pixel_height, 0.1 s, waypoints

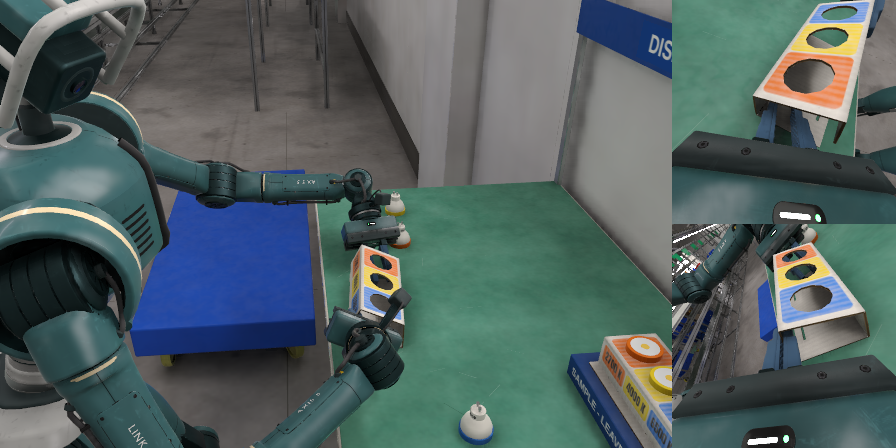R 18 647 830, -13 35 93, 90 43 -4, 2. L 78 686 1012, 20 60 -77, -97 0 -26, 20. Base. Camera 704, -1 49 87, 100 2 0

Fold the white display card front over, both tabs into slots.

R354319052500501487498 L380278011502500501500 B500500500
